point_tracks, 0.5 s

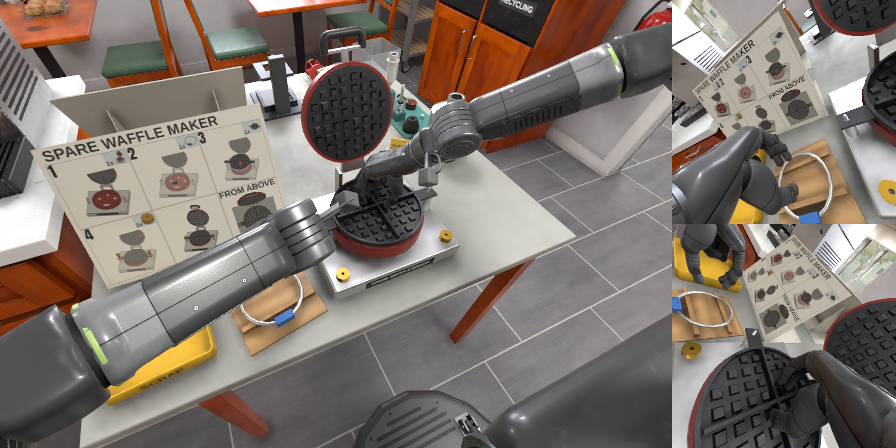R 87 -51 677, -3 63 77, -93 -31 21, 34, tips 15 22 124, 24 71 125, 6 71 126, -10 40 66, -21 40 59. L -106 72 565, -1 64 77, 68 57 -46, 32, tips 15 -24 124, 24 -70 125, 6 -70 125, -10 -40 66, -21 -39 60. Base. Camera 1394, 0 -64 -77
0: (383.9, 155.0, 0.584)
1: (387.4, 203.1, 0.671)
2: (363.4, 195.8, 0.683)
3: (0.015, 0.022, 0.124)
4: (0.024, 0.071, 0.125)
5: (0.006, 0.071, 0.126)
6: (-0.010, 0.040, 0.066)
7: (-0.021, 0.040, 0.059)
10: (265.6, 220.0, 0.472)
11: (285.1, 271.9, 0.553)
12: (268.1, 254.1, 0.577)
13: (0.015, -0.024, 0.124)
14: (0.024, -0.070, 0.125)
15: (0.006, -0.070, 0.125)
16: (-0.010, -0.040, 0.066)
17: (-0.021, -0.039, 0.060)
base: (0.000, 0.000, 0.000)

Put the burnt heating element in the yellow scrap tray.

0: (383.8, 158.5, 0.590)
1: (387.1, 205.6, 0.677)
2: (363.5, 198.4, 0.688)
7: (-0.021, 0.040, 0.058)
10: (266.0, 220.1, 0.472)
11: (285.5, 272.1, 0.553)
12: (268.3, 254.1, 0.577)
13: (0.015, -0.023, 0.124)
16: (-0.010, -0.040, 0.067)
